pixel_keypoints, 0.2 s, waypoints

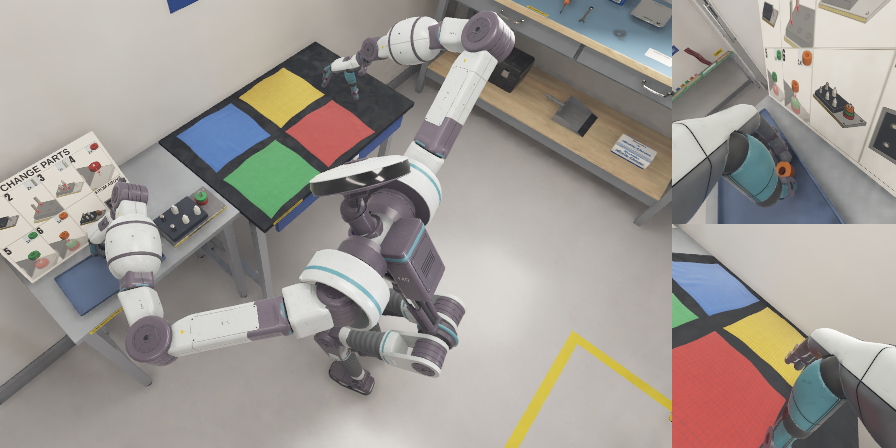R 18 -541 1769, -7 54 84, -87 -44 21, 119, tips 21 -14 152, 30 130 154, 6 130 155. L -731 73 1457, -7 53 84, 83 -44 35, 23, tips 22 -36 153, 30 -79 155, 5 -80 154. Base. Camera 2158, 7 -54 -84

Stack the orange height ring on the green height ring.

Rt500500500 L266503500284529498275535502t501490498i500506499m500504499 B499500500
